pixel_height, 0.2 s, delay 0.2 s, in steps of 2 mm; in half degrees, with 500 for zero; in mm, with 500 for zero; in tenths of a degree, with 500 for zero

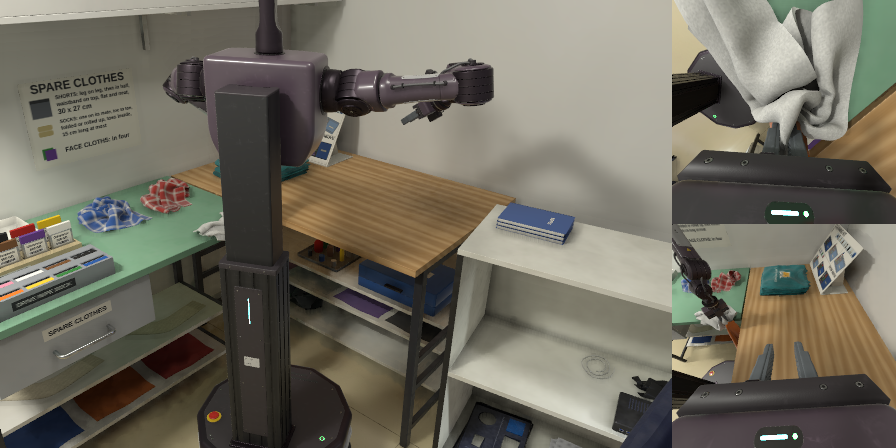R 247 479 1795, -60 60 53, 64 -4 77, 29. L -260 837 1776, 0 100 0, 6 0 100, 9. Base. Camera 1661, 1 43 90, 100 -2 0

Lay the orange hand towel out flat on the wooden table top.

R384130570501494504507 L256215415500500500496 B500500500
